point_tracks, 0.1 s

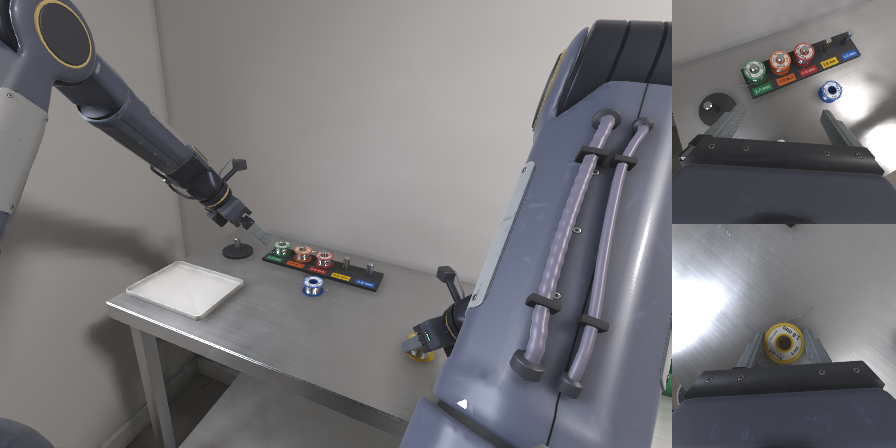R 171 239 624, -32 53 79, 90 -10 43, 54. L -205 16 768, 42 59 69, 65 34 -68, 110. Camera 468, 8 -92 -38
0: (456.5, 324.9, 0.529)
1: (404.7, 345.8, 0.608)
2: (433.4, 336.3, 0.639)
10: (219.7, 198.7, 0.685)
11: (265.4, 239.2, 0.724)
12: (241.1, 220.8, 0.812)

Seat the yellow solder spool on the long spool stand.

0: (455.8, 313.8, 0.528)
1: (406.1, 335.5, 0.609)
2: (430.9, 327.6, 0.637)
10: (219.7, 198.6, 0.685)
11: (265.4, 239.2, 0.724)
12: (241.0, 220.8, 0.812)
